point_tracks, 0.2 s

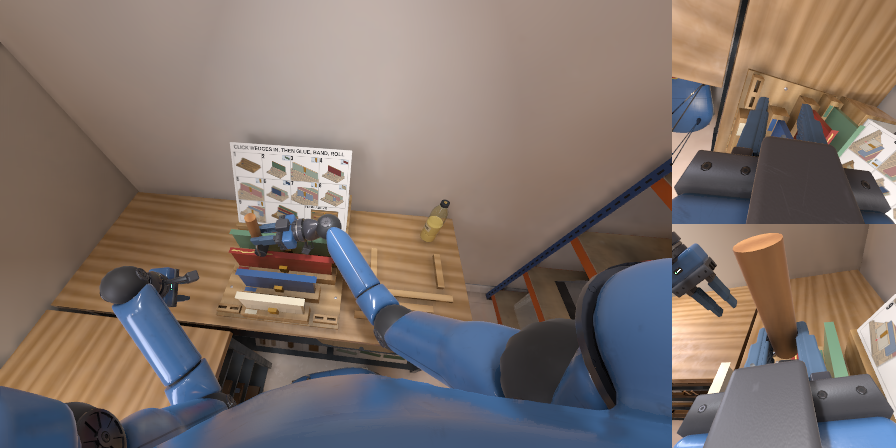R -240 35 762, -98 12 16, 0 -81 58, 30. L -438 189 718, -5 30 95, -11 -95 29, 36. Base. Camera 894, 0 -58 -81
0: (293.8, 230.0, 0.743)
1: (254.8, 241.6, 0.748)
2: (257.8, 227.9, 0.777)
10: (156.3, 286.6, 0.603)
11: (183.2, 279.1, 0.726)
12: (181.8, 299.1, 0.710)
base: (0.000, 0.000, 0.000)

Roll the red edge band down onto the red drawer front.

0: (278.9, 228.8, 0.746)
1: (241.2, 236.0, 0.760)
2: (242.6, 230.5, 0.771)
10: (138.9, 306.2, 0.573)
11: (169.8, 294.2, 0.696)
12: (168.8, 315.4, 0.680)
